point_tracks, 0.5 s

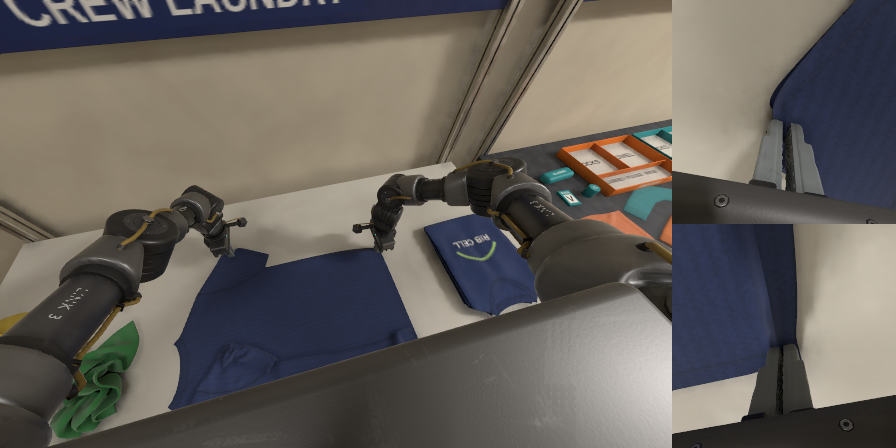R 151 89 881, 0 58 82, -26 -79 56, 2. L -379 103 871, 0 58 81, 26 79 -56, 5. Base. Head -14 54. Camera 1602, 0 -58 -81
0: (381.7, 229.0, 0.783)
1: (377.6, 250.0, 0.875)
2: (375.4, 244.8, 0.887)
10: (216.4, 233.3, 0.774)
11: (229.7, 254.6, 0.864)
12: (229.5, 248.5, 0.879)
base: (0.000, 0.000, 0.000)
head: (-0.249, 0.948)

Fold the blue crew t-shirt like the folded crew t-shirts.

0: (381.9, 229.9, 0.784)
1: (377.8, 250.6, 0.876)
2: (375.8, 246.0, 0.887)
10: (216.5, 234.3, 0.773)
11: (229.8, 255.8, 0.863)
12: (229.7, 249.4, 0.878)
